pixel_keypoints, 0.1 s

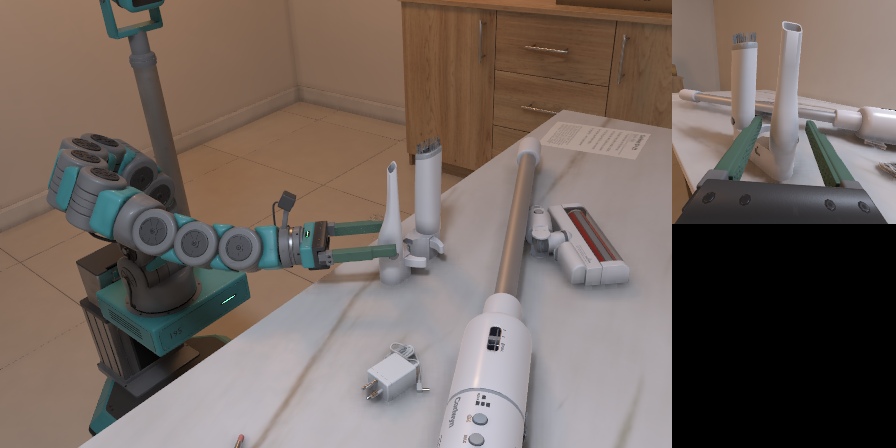R 83 22 1044, 99 -9 -11, -5 51 -86, 64. Camera 627, -9 -86 -50

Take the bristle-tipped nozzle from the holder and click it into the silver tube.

R458526502532499501531541502
